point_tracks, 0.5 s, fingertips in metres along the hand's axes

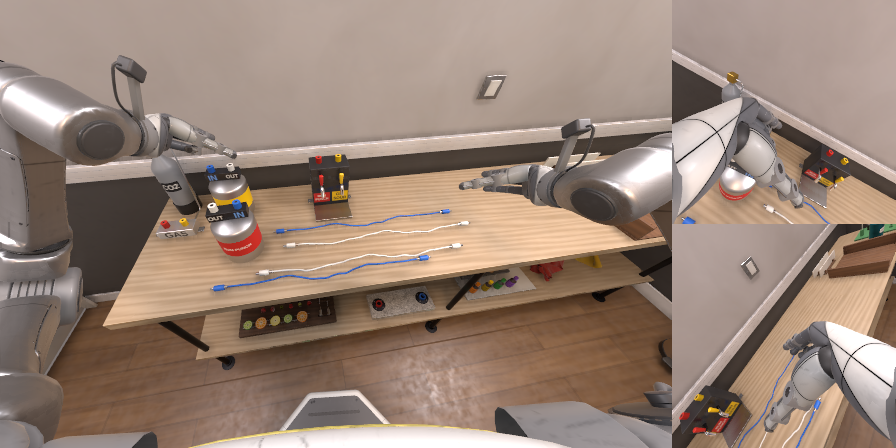R 323 -101 511, -61 -9 79, 78 -21 59, 104, tips 9 -10 133, 25 112 135, 7 113 135, -11 113 131. L -253 -175 485, 63 2 78, 69 44 -57, 73, tips 9 10 133, 17 -111 135, 6 -47 85, -12 -43 73. Base. Camera 662, 0 -68 -73
0: (548.2, 174.3, 0.416)
1: (464.6, 181.5, 0.474)
2: (487.0, 176.4, 0.547)
3 thumb: (0.009, -0.010, 0.133)
4 index: (0.025, 0.112, 0.135)
5 middle: (0.007, 0.113, 0.135)
6 ring: (-0.011, 0.113, 0.131)
10: (146.8, 121.0, 0.391)
11: (226.8, 147.2, 0.458)
12: (209.8, 137.1, 0.511)
13 thumb: (0.009, 0.010, 0.133)
14 index: (0.017, -0.111, 0.135)
15 middle: (0.006, -0.047, 0.085)
16 ring: (-0.012, -0.043, 0.073)
base: (0.000, 0.000, 0.000)

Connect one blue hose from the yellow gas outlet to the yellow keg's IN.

0: (548.2, 174.3, 0.416)
1: (466.3, 181.1, 0.479)
2: (485.7, 176.7, 0.542)
4 index: (0.019, 0.112, 0.135)
5 middle: (0.005, 0.065, 0.119)
6 ring: (-0.012, 0.068, 0.124)
14 index: (0.017, -0.113, 0.135)
15 middle: (0.006, -0.047, 0.080)
16 ring: (-0.011, -0.043, 0.071)
